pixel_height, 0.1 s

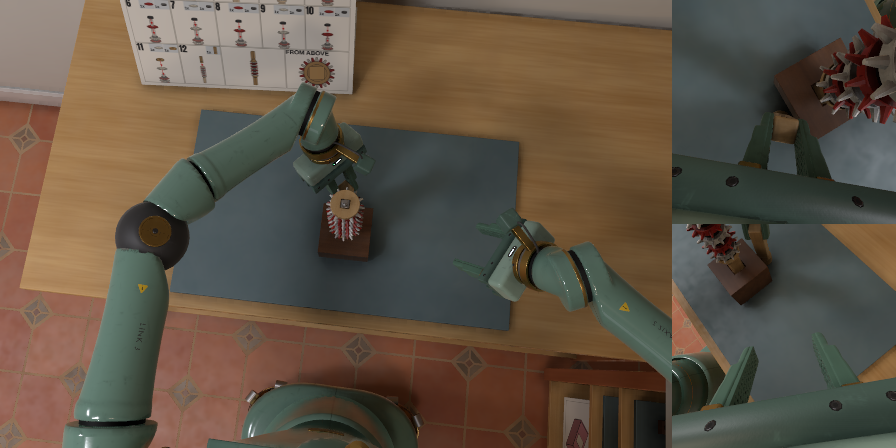R 200 956 175, -47 82 34, 56 -2 83, 59. L -4 1035 295, 25 92 -30, -76 -1 -65, 23. Base. Camera 1125, -2 98 22, 100 2 0

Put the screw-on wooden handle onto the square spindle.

R473246169 L344186099500496500477
